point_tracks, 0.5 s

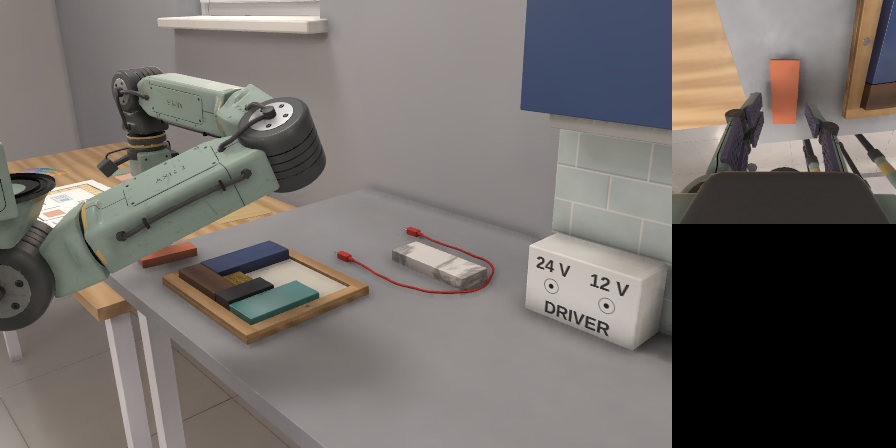R -311 10 1125, 3 94 34, 52 28 -81, 55. Base. Camera 442, -4 -94 -34
0: (149.6, 162.7, 1.084)
1: (152.5, 222.9, 1.155)
2: (165.2, 234.9, 1.095)
base: (0.000, 0.000, 0.000)

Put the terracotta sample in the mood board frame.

0: (150.9, 169.5, 1.088)
1: (154.0, 229.3, 1.159)
2: (166.4, 241.4, 1.098)
